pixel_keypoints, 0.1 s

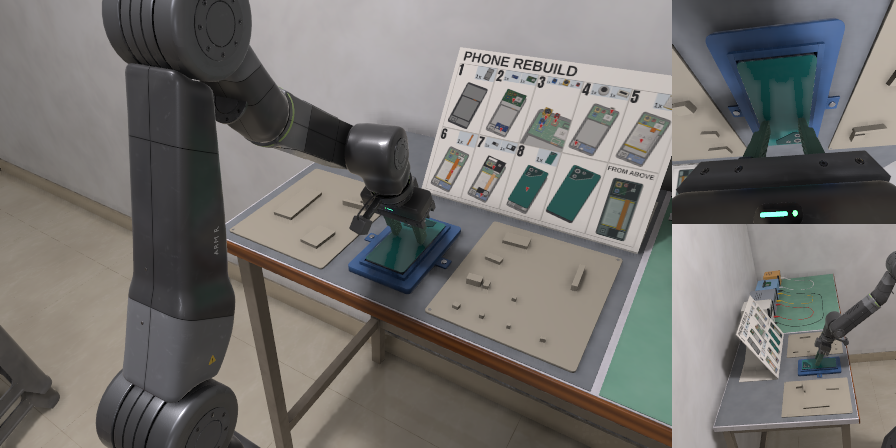R 130 14 964, 30 54 79, -81 -29 51, 40. Base. Camera 602, -6 -82 -57

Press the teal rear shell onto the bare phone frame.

R555435471594510462545485485 B500500500
